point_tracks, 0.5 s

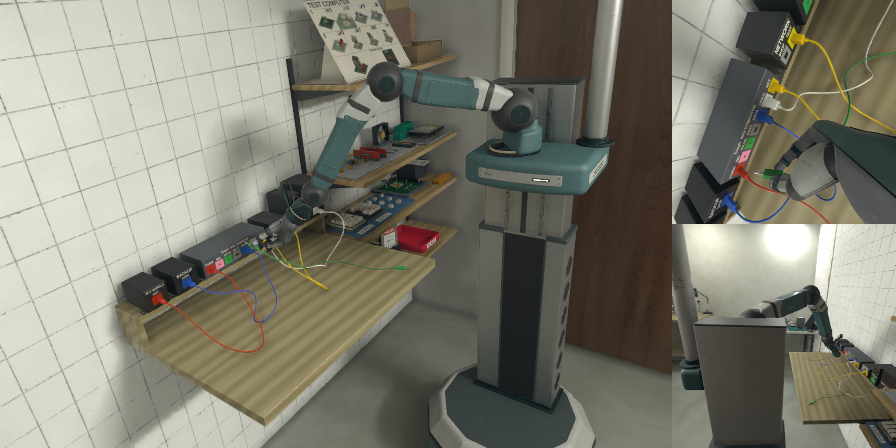R -233 63 1416, -87 45 -19, 12 57 81, 0, tips 14 36 124, 17 56 126, 7 45 63. Base. Camera 1589, -11 -91 -40
0: (292.0, 226.0, 1.438)
1: (254.8, 242.8, 1.408)
2: (256.6, 246.4, 1.424)
3: (0.014, 0.036, 0.124)
4: (0.017, 0.056, 0.126)
5: (0.007, 0.045, 0.063)
base: (0.000, 0.000, 0.000)

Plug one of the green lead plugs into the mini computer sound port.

0: (279.4, 245.0, 1.454)
1: (241.2, 258.6, 1.442)
2: (243.8, 263.1, 1.455)
3: (0.016, 0.050, 0.120)
4: (0.019, 0.042, 0.120)
5: (0.006, 0.045, 0.063)
